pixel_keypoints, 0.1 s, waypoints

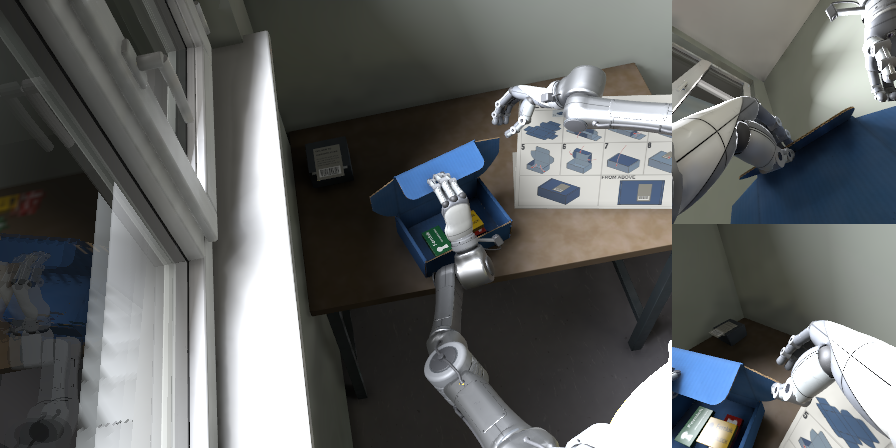R 412 -240 1696, -39 68 61, -39 -73 56, 30, tips 15 28 134, 25 74 135, 7 74 135, -11 74 132. L 254 -106 1672, -40 -75 52, 13 51 85, 0, tips 17 -43 133, 24 -58 135, 6 -59 136, -11 -58 132. Base. Camera 2373, -15 -55 -82

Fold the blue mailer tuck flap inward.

R692293500670361501661344499t500500500i500500500m500500500r500500500 L628484495603437499603429499t500495498i499503499m500503499r500501500 B500500500
